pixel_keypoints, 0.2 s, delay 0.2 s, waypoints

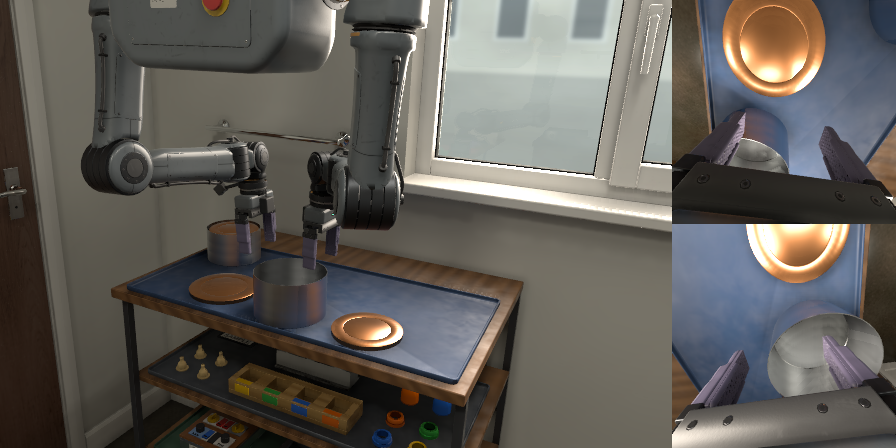R -35 74 1258, -7 95 31, -46 25 -85, 94. L -189 44 1333, 5 96 26, 46 -25 85, 94. Base. Camera 576, 3 -96 -29

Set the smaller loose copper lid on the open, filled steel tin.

R486472500495536501470558501 L417454501 B467442500
